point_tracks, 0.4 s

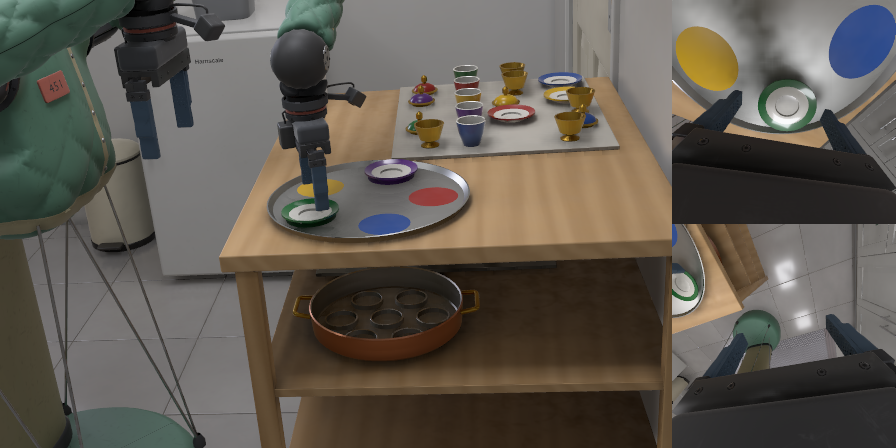R -209 -114 1192, 9 91 40, -19 41 -89, 110. L -33 -55 1506, 9 91 40, 20 38 -91, 110. Base. Camera 594, -9 -91 -40
0: (150.8, 36.1, 1.144)
1: (184.6, 115.6, 1.250)
2: (147.8, 149.3, 1.134)
10: (305.6, 115.0, 1.458)
11: (321.5, 202.7, 1.447)
12: (306.7, 174.4, 1.565)
base: (0.000, 0.000, 0.000)

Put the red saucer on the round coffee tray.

0: (151.5, 35.6, 1.145)
1: (185.1, 115.2, 1.251)
2: (148.4, 148.8, 1.135)
10: (344.9, 83.2, 1.507)
11: (354.7, 168.6, 1.496)
12: (348.6, 142.3, 1.615)
